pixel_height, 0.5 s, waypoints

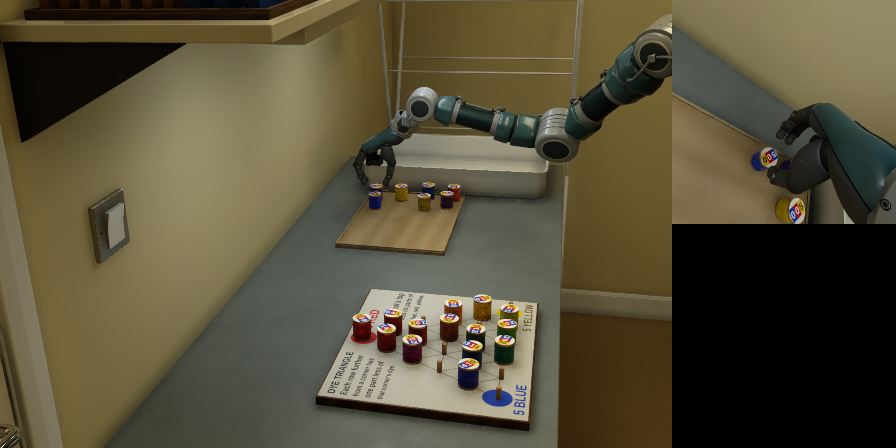R 75 624 1877, -5 100 2, -95 -5 32, 39, tips 15 20 124, 24 73 125, 7 74 125, -10 40 66, -22 40 59. Base. Camera 708, -1 37 93, 100 4 0

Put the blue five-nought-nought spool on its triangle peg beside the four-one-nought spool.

R375193044500500500501t500500500i500500500m500500500r500500500l500500500 B500500500
